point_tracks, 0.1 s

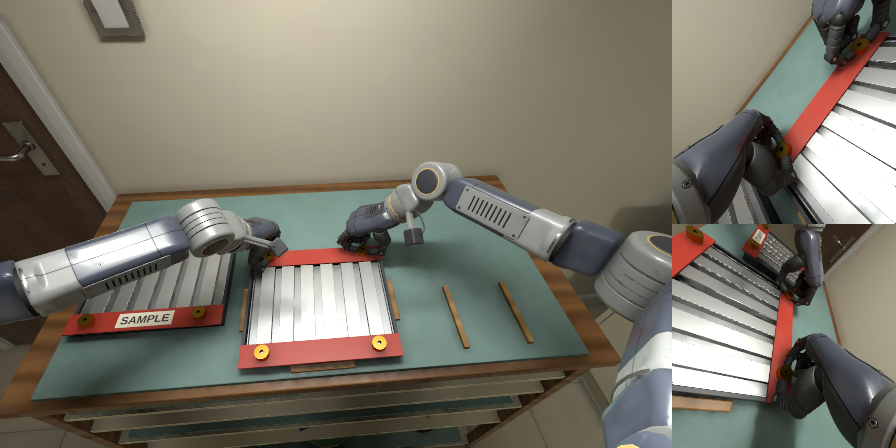R 59 63 714, 0 69 73, -98 -16 15, 8, tips 17 31 106, 19 65 107, 6 43 72, -10 40 64, -21 39 58. L -145 76 703, -1 70 72, -31 68 -66, 8, tips 18 -30 106, 18 -62 107, 6 -44 71, -10 -40 63, -21 -40 56. Base. Camera 1456, 0 -69 -72
0: (365.7, 212.9, 0.627)
1: (368.5, 252.9, 0.712)
2: (355.7, 250.8, 0.716)
3: (0.017, 0.031, 0.106)
4: (0.019, 0.065, 0.107)
5: (0.006, 0.043, 0.072)
6: (-0.010, 0.040, 0.064)
7: (-0.021, 0.039, 0.058)
10: (258.6, 219.2, 0.617)
11: (264.6, 263.4, 0.694)
12: (270.4, 253.6, 0.713)
13: (0.018, -0.030, 0.106)
14: (0.018, -0.062, 0.107)
15: (0.006, -0.044, 0.071)
16: (-0.010, -0.040, 0.063)
17: (-0.021, -0.040, 0.056)
base: (0.000, 0.000, 0.000)

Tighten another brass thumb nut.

0: (365.9, 213.2, 0.626)
1: (366.4, 253.9, 0.710)
2: (358.0, 250.6, 0.716)
3: (0.019, 0.048, 0.097)
4: (0.021, 0.047, 0.097)
5: (0.006, 0.043, 0.069)
6: (-0.010, 0.040, 0.061)
7: (-0.020, 0.040, 0.055)
10: (258.9, 219.1, 0.617)
11: (264.7, 261.4, 0.697)
12: (270.9, 255.3, 0.709)
13: (0.020, -0.049, 0.097)
14: (0.022, -0.044, 0.097)
15: (0.006, -0.044, 0.068)
16: (-0.010, -0.040, 0.061)
17: (-0.021, -0.040, 0.055)
base: (0.000, 0.000, 0.001)
